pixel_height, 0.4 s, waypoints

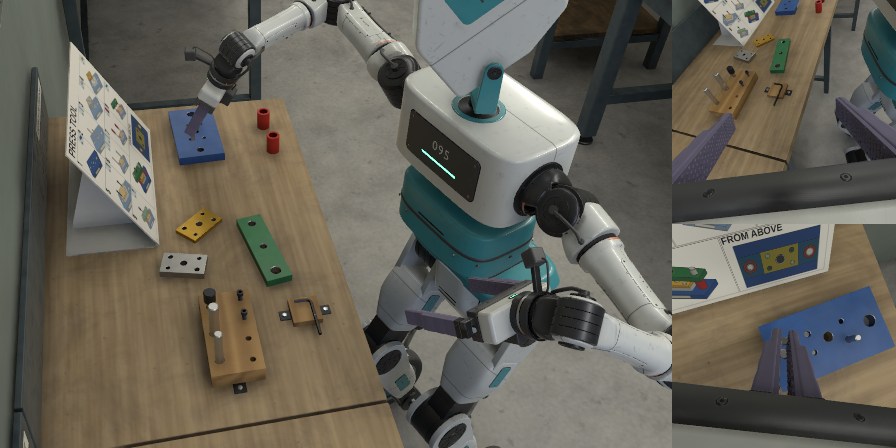R -271 1132 1547, -44 90 9, 22 0 98, 8. L 232 939 856, -53 57 63, 80 8 60, 128. Base. Camera 1220, 4 68 74, 100 -6 0

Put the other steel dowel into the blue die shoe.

R189123069500510500492 L444300280 B500500500
